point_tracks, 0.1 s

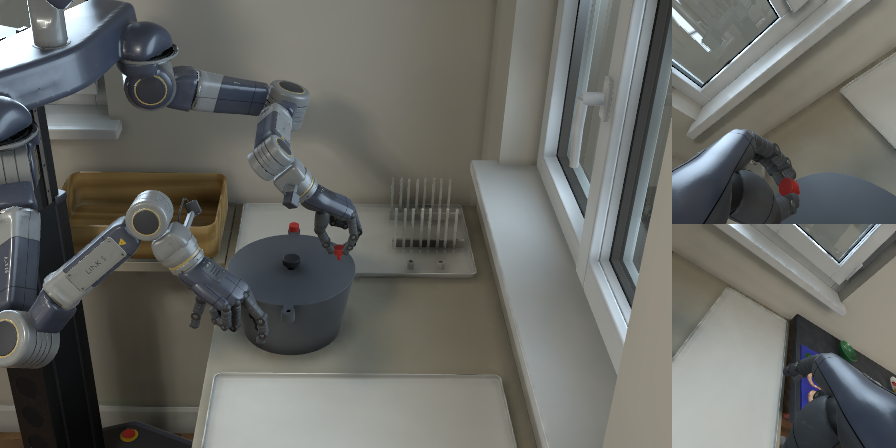R -179 173 1557, -1 86 51, 96 14 -22, 96, tips 15 -13 123, 24 106 124, 6 106 125, -10 40 66, -21 39 60. L 5 46 1872, 6 85 52, -99 11 -6, 13, tips 15 -33 124, 24 -60 125, 7 -62 125, -10 -43 56, -22 -42 51. Base. Camera 1206, 1 -86 -51
0: (223.5, 266.8, 1.496)
1: (194.7, 321.4, 1.570)
2: (260.4, 333.1, 1.544)
3: (0.015, -0.013, 0.123)
4: (0.024, 0.106, 0.124)
5: (0.006, 0.106, 0.125)
6: (-0.010, 0.040, 0.066)
7: (-0.021, 0.039, 0.060)
10: (333.5, 194.1, 1.809)
11: (329.3, 247.2, 1.871)
12: (345.6, 245.3, 1.873)
13: (0.015, -0.033, 0.124)
14: (0.024, -0.060, 0.125)
15: (0.007, -0.062, 0.125)
16: (-0.010, -0.043, 0.056)
17: (-0.022, -0.042, 0.051)
base: (0.000, 0.000, 0.000)

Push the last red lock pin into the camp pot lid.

0: (223.4, 266.9, 1.496)
1: (194.7, 321.5, 1.570)
2: (260.3, 333.2, 1.544)
4: (0.024, 0.106, 0.125)
10: (317.3, 205.9, 1.775)
11: (316.6, 259.3, 1.837)
12: (326.8, 258.3, 1.838)
13: (0.016, -0.056, 0.115)
14: (0.022, -0.050, 0.121)
15: (0.006, -0.048, 0.119)
16: (-0.011, -0.043, 0.056)
